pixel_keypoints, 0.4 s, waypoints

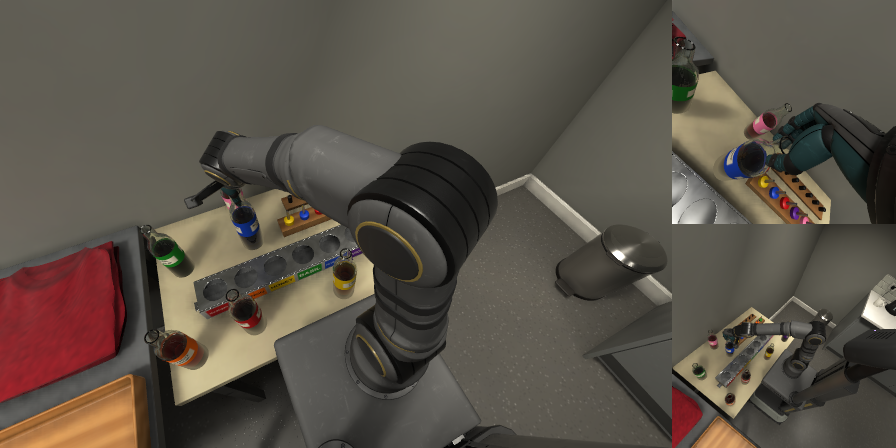R -221 -61 627, 0 56 83, -50 -72 49, 18, tips 12 20 105, 19 50 106, 4 51 105. Base. Camera 733, 0 -56 -83

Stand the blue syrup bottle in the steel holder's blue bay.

R451393497463460507455454488t502517496i498487495m500495498 B500500500
